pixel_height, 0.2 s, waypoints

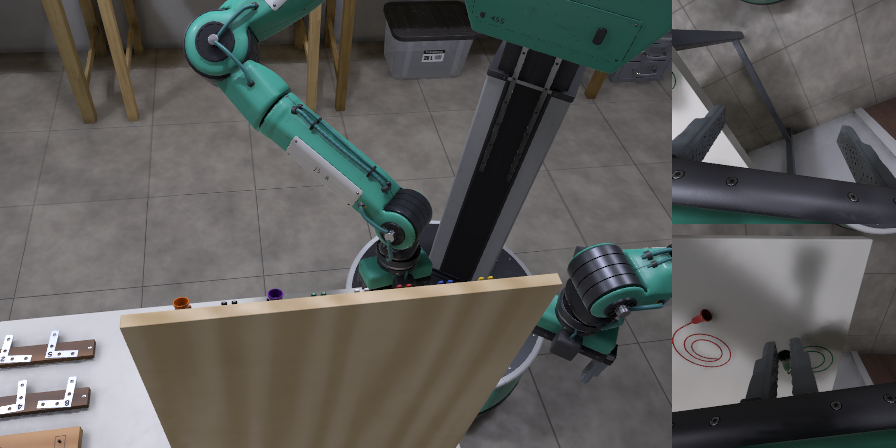R 150 873 530, 2 98 -18, 94 4 33, 13. L 376 798 415, 0 100 0, 90 0 -44, 110. Base. Camera 923, 5 77 64, 100 -7 0

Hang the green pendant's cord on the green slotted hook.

R388297098485466506496 L547356126500500500500 B500500500
